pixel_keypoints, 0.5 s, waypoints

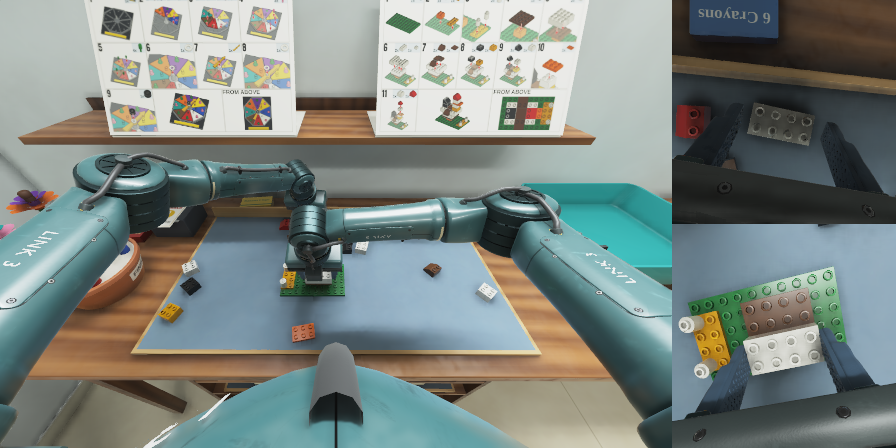R -42 120 540, 1 54 84, 100 0 -1, 62. L -78 -29 712, 5 39 92, 99 8 -9, 73. Base. Head 0 42. Camera 511, 0 -75 -67

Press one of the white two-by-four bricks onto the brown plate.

R477540500467573500497572500 L469469530489496525461492526 B500500500 E501500
